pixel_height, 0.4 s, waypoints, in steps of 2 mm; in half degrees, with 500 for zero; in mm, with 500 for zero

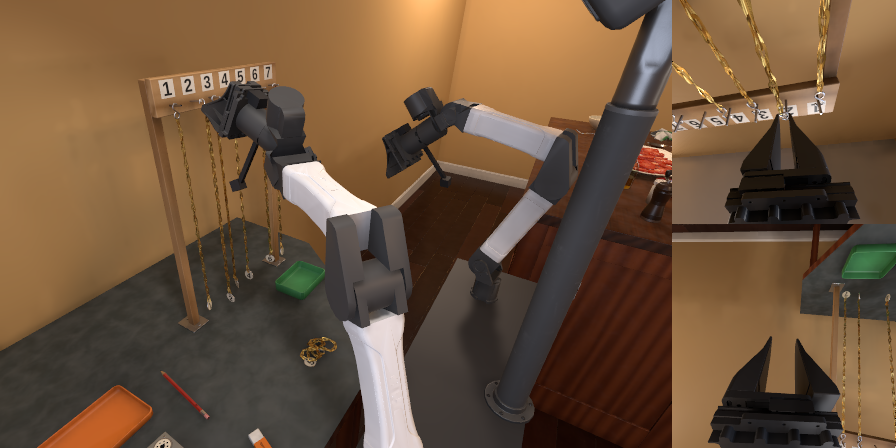R 174 390 978, -55 66 52, -64 6 -76, 32. L -238 179 739, -76 -39 51, -52 -10 -85, 13. Camera 1497, 2 50 87, 100 -4 0

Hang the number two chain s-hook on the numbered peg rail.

R392172553 L204109658502499501498
